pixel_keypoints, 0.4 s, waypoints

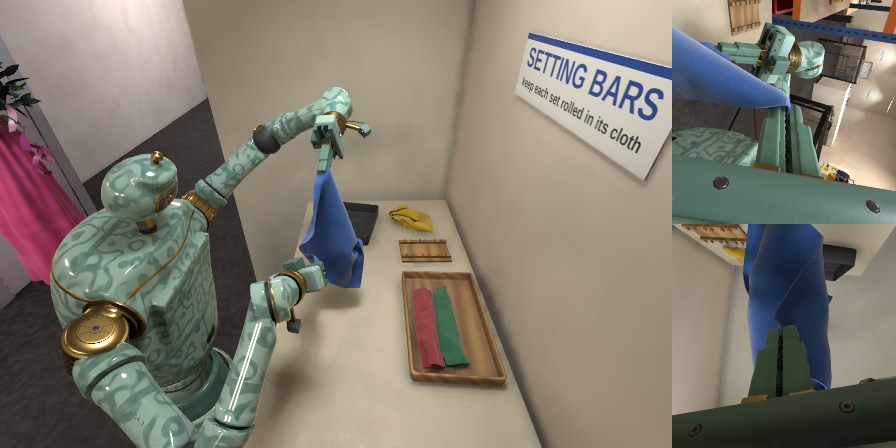R -46 101 780, 33 -17 93, -90 23 37, 2. L -30 -128 783, -16 88 -44, -26 -47 -84, 2. Base. Camera 786, -5 -82 -57

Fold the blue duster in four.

R441575458478561456473564455 L491363512482413506486425513 B500500500
